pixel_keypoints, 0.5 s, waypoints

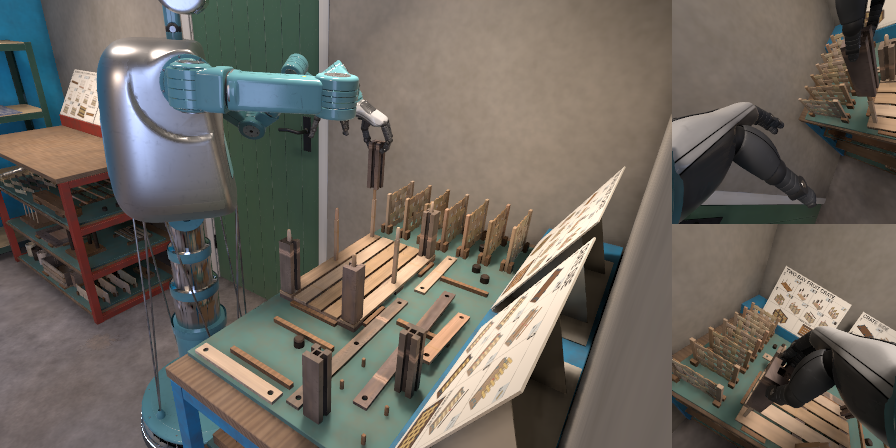R 119 -225 1256, 14 78 61, 80 28 -53, 31, tips 15 22 124, 21 68 125, 4 69 125. L -22 -292 1397, -2 91 42, -93 15 -35, 96, tips 15 12 123, 21 -106 124, 4 -106 125. Base. Camera 655, 2 -90 -43

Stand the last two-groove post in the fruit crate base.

R535383539533434534544438540t501513497i499493498m500496498 L492306500i500500500 B500500500
